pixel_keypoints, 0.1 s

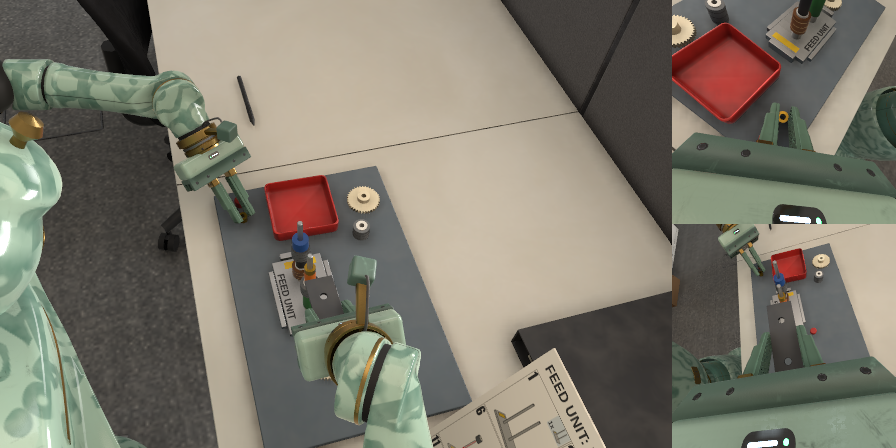R -7 110 744, -22 -15 97, 96 -21 18, 35. L -157 -20 1030, 46 85 27, -74 53 -40, 14. Camera 866, 3 -58 -81

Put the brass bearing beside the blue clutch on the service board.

R517684500485637504501631496 L369391504394496501418473507
